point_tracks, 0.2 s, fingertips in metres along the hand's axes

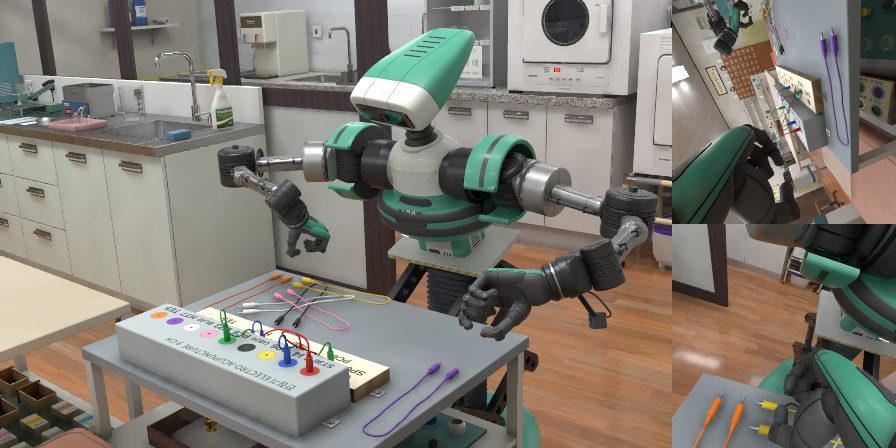R -79 74 1882, -18 83 52, 76 -22 61, 9, tips 18 30 107, 18 64 108, 6 43 74, -10 40 66, -21 39 59. L 208 167 1205, -73 59 -36, 56 20 -80, 11, tips 17 -28 106, 17 -66 107, 7 -44 74, -10 -41 66, -21 -39 60. Base. Camera 676, -5 -96 -28
0: (310.2, 212.0, 1.819)
1: (297.3, 255.5, 1.873)
2: (306.7, 252.6, 1.890)
3 thumb: (0.018, 0.030, 0.107)
4 index: (0.018, 0.064, 0.108)
5 middle: (0.006, 0.043, 0.074)
6 ring: (-0.010, 0.040, 0.066)
7 little: (-0.021, 0.039, 0.059)
10: (520.8, 283.6, 1.248)
11: (477.9, 334.9, 1.192)
12: (463.7, 328.5, 1.217)
13 thumb: (0.017, -0.028, 0.106)
14 index: (0.017, -0.066, 0.107)
15 middle: (0.007, -0.044, 0.074)
16 ring: (-0.010, -0.041, 0.066)
17 little: (-0.021, -0.039, 0.060)
base: (0.000, 0.000, 0.000)

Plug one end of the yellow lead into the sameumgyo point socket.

0: (318.9, 224.9, 1.834)
1: (300.3, 264.6, 1.892)
2: (308.5, 261.4, 1.912)
4 index: (0.018, 0.063, 0.108)
10: (520.8, 283.9, 1.248)
11: (478.0, 335.3, 1.192)
12: (463.7, 328.9, 1.217)
13 thumb: (0.017, -0.029, 0.106)
17 little: (-0.022, -0.039, 0.059)
